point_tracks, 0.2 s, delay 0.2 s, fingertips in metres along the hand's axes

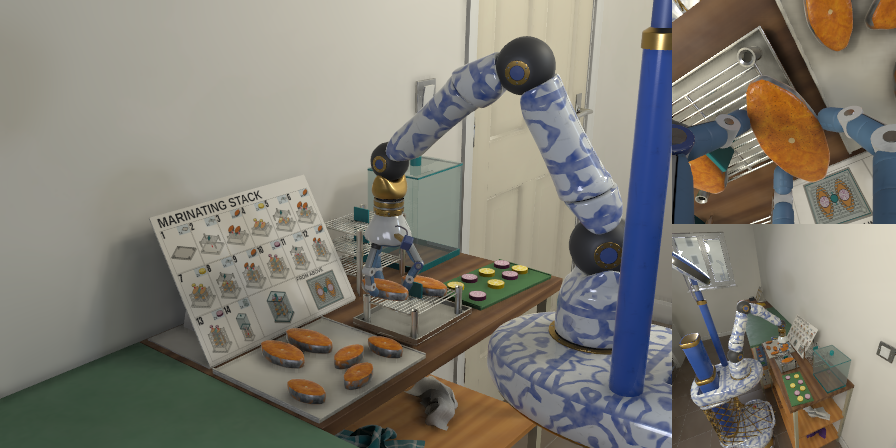R 102 120 1598, 0 96 30, -98 -6 17, 61, tips 0 -38 146, 35 20 146, -33 18 146. Base. Camera 704, -1 -95 -30
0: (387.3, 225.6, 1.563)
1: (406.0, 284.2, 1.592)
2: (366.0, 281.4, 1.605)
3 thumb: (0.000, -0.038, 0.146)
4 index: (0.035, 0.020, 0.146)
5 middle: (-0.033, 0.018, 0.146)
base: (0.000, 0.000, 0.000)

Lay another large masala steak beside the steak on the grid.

0: (404.1, 230.0, 1.595)
1: (419.3, 286.9, 1.625)
2: (387.0, 284.9, 1.637)
3 thumb: (0.000, -0.032, 0.145)
4 index: (0.026, 0.014, 0.144)
5 middle: (-0.025, 0.016, 0.145)
